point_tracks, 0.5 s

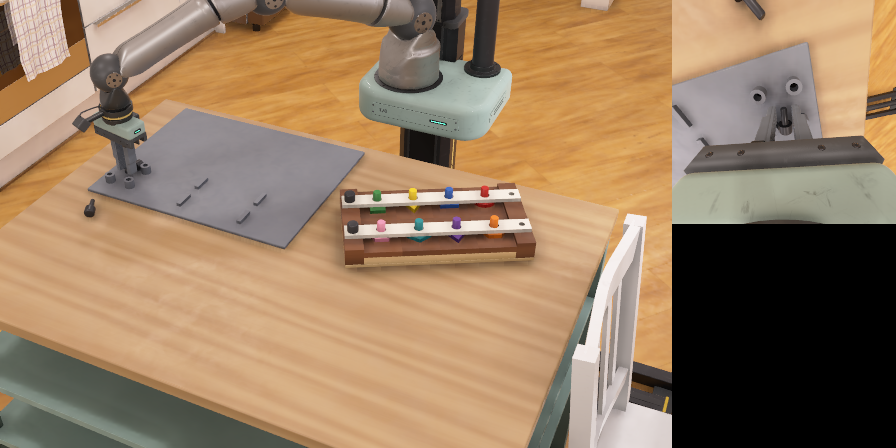R -452 -126 1946, 1 80 60, -80 -35 48, 22. Camera 1098, -1 -80 -60
0: (116.7, 116.4, 1.874)
1: (132.3, 167.9, 1.936)
2: (118.9, 161.7, 1.956)

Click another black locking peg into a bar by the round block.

0: (117.4, 120.0, 1.879)
1: (129.4, 169.5, 1.946)
2: (123.0, 166.6, 1.956)
